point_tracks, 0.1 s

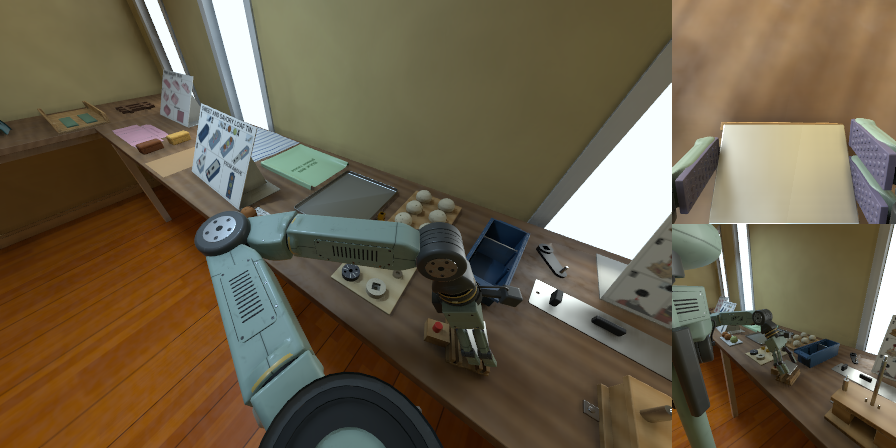R 286 223 452, 52 74 44, -32 64 -70, 83. Base. Camera 533, 0 -73 -68
0: (460.5, 298.3, 0.400)
1: (473.7, 310.0, 0.488)
2: (480.1, 360.8, 0.416)
base: (0.000, 0.000, 0.000)

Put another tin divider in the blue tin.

0: (471.9, 298.0, 0.390)
1: (472.8, 311.6, 0.486)
2: (478.5, 357.4, 0.420)
